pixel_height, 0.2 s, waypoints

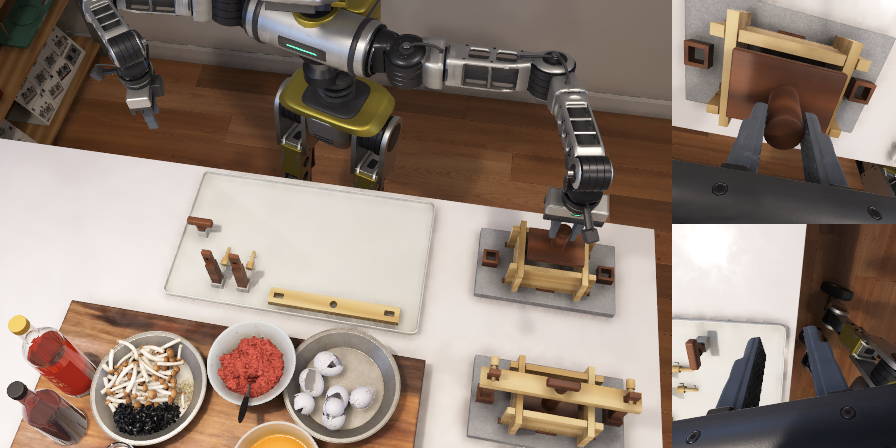R -462 1209 1008, 0 100 0, -10 0 100, 34. L 407 1243 704, 0 100 0, -98 0 19, 29. Base. Camera 1432, -4 86 51, 100 4 0

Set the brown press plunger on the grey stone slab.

L561234180500500500490 B500500500
